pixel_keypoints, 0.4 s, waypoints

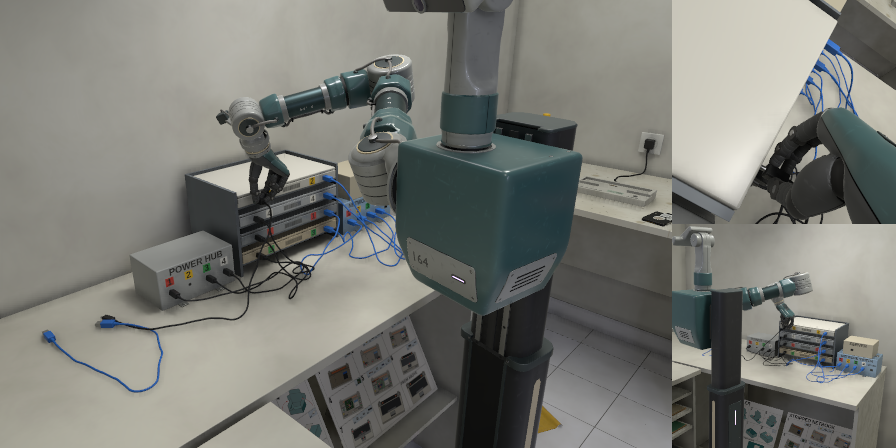R -182 -63 1297, -25 91 33, 66 -9 75, 7, tips 15 35 124, 24 57 125, 8 57 124, -10 43 56, -22 42 51. Base. Camera 639, -1 -92 -38

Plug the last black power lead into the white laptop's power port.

R434388502420459504427458500t505529487i497487495m498485492r500500500l500500500 B500500500
